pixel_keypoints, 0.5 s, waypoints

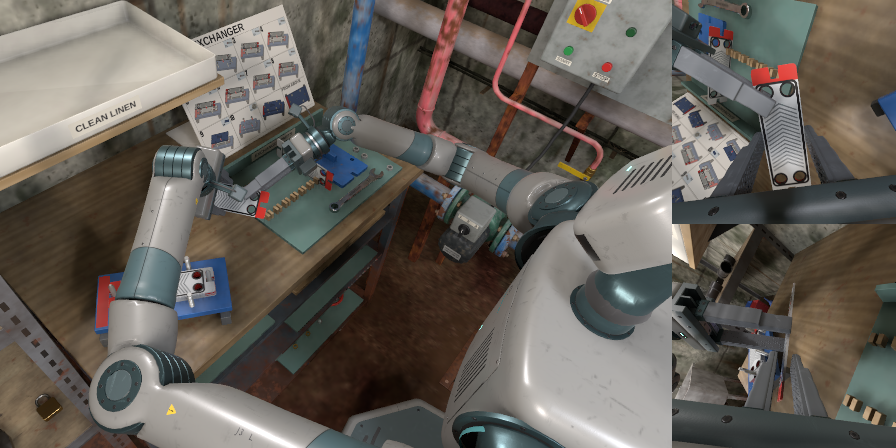R -192 -67 994, -79 61 -6, 1 11 99, 20. L -247 -61 986, 1 11 99, -21 97 -11, 59. Base. Camera 848, 11 -65 -75

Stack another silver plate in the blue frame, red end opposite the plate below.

R468390502423438507427442507 L363445487376487487384439489 B500500500
